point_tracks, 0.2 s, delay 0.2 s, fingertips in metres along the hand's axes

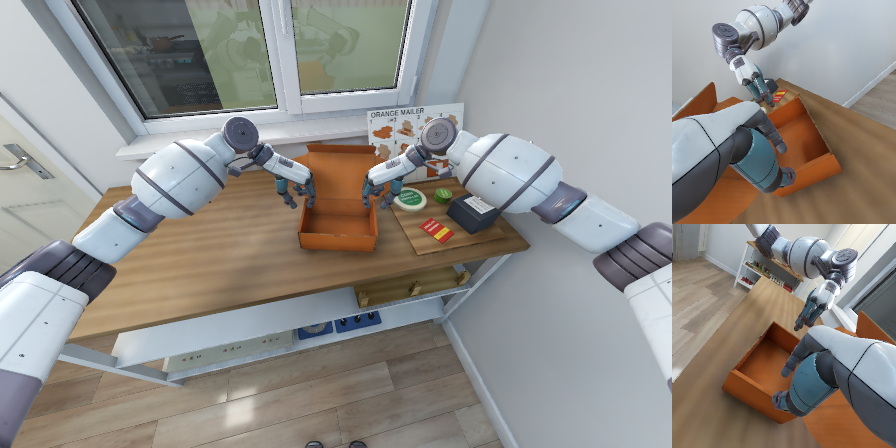R 127 -64 710, -10 66 74, -99 -7 -7, 16, tips 21 33 153, 23 83 155, 9 55 91. L -110 -66 710, 9 67 74, -100 7 6, 16, tips 21 -32 153, 23 -83 155, 8 -54 93. Base. Head 0 48. Camera 622, 0 -67 -74
0: (385.3, 171.1, 0.621)
1: (380.7, 203.1, 0.712)
2: (369.5, 202.2, 0.709)
3 thumb: (0.021, 0.033, 0.153)
4 index: (0.023, 0.083, 0.155)
5 middle: (0.009, 0.055, 0.091)
10: (291.4, 170.2, 0.621)
11: (294.9, 202.6, 0.711)
12: (306.0, 201.7, 0.708)
13 thumb: (0.021, -0.032, 0.153)
14 index: (0.023, -0.083, 0.155)
15 middle: (0.008, -0.054, 0.093)
base: (0.000, 0.000, 0.000)
head: (0.000, 0.839)

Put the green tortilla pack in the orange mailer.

0: (385.7, 171.6, 0.620)
1: (381.0, 203.6, 0.710)
2: (370.0, 202.7, 0.708)
5 middle: (0.009, 0.054, 0.093)
10: (291.2, 170.3, 0.619)
11: (294.7, 202.8, 0.708)
12: (305.9, 202.0, 0.706)
14 index: (0.023, -0.082, 0.154)
15 middle: (0.009, -0.054, 0.093)
